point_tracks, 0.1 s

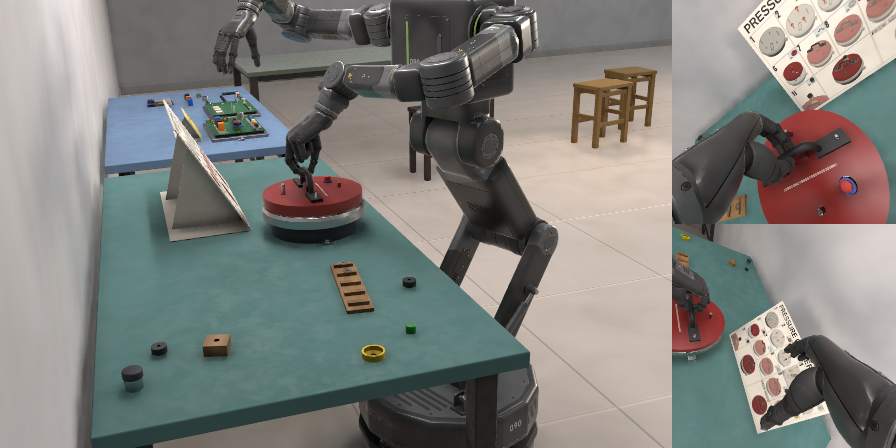R -240 -409 1906, 5 94 34, -54 31 -78, 96, tips 15 -12 123, 21 106 124, 4 106 125, -13 107 122, -28 104 102. L -71 -128 1723, 8 93 36, 95 -17 25, 8, tips 15 -35 124, 25 -58 125, 7 -58 125, -10 -43 56, -22 -42 51. Base. Camera 609, -5 -94 -34
0: (237.8, 16.6, 1.866)
1: (256.1, 61.6, 1.952)
2: (227.4, 67.9, 1.861)
3: (0.015, -0.012, 0.123)
4: (0.021, 0.106, 0.124)
5: (0.004, 0.106, 0.125)
6: (-0.013, 0.107, 0.122)
7: (-0.028, 0.104, 0.102)
10: (299.6, 117.6, 1.680)
11: (310.3, 167.1, 1.727)
12: (298.6, 169.0, 1.720)
13: (0.015, -0.035, 0.124)
14: (0.025, -0.058, 0.125)
15: (0.007, -0.058, 0.125)
16: (-0.010, -0.043, 0.056)
17: (-0.022, -0.042, 0.051)
base: (0.000, 0.000, 0.000)

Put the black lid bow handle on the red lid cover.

0: (237.8, 16.6, 1.866)
1: (256.0, 61.6, 1.952)
2: (227.4, 67.9, 1.861)
10: (299.5, 117.6, 1.680)
11: (308.4, 167.3, 1.725)
12: (300.2, 168.7, 1.720)
13: (0.014, -0.035, 0.124)
14: (0.025, -0.057, 0.125)
15: (0.007, -0.057, 0.125)
16: (-0.010, -0.043, 0.055)
